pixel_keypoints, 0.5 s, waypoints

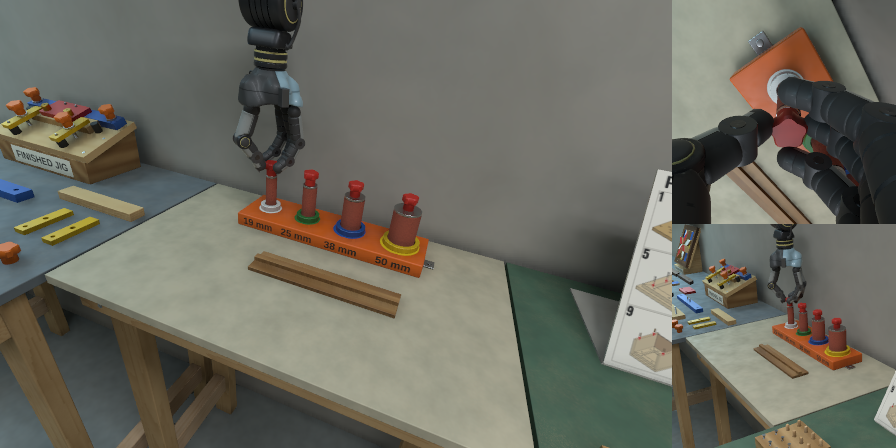R -140 -134 698, -12 86 50, 82 -20 53, 22, tips 0 -20 175, 30 4 173, 0 26 180, -30 6 173. Camera 384, 12 -86 -49

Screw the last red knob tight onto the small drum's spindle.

R435314498427402513441404483t500515494i500502501m500479492r500502501
